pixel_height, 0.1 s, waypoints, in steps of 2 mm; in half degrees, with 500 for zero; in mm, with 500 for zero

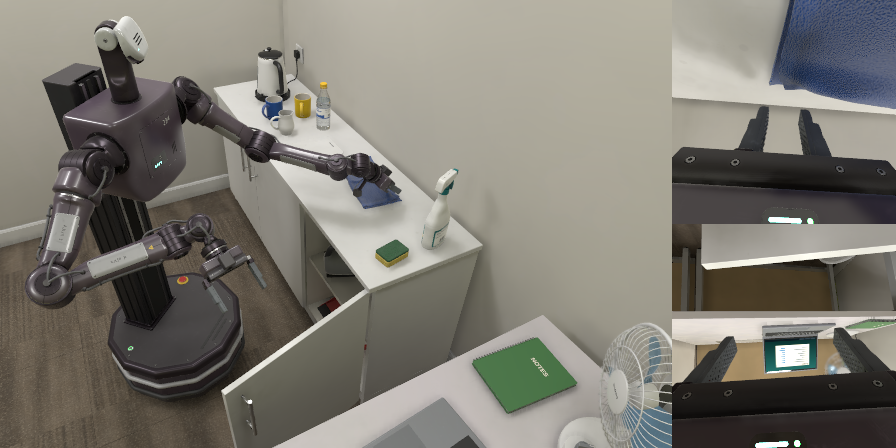R -214 926 819, 56 57 -60, 73 0 68, 110. L 240 1011 1432, 66 67 34, -46 0 89, 34. Camera 1802, 2 64 77, 100 -2 0

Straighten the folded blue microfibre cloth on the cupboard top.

R243295438501499502500 L394190385500485500494
